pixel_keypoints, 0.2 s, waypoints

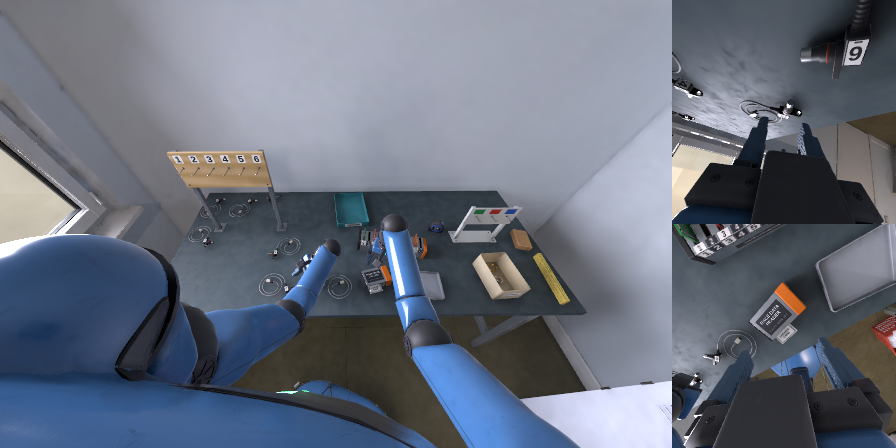R 176 154 846, 0 66 75, 93 27 -24, 94. L -159 232 933, -63 63 46, 37 76 -53, 44. Base. Camera 918, 0 -66 -75

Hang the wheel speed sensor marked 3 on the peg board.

R551531500 L479559518462594504459574508 B500500500
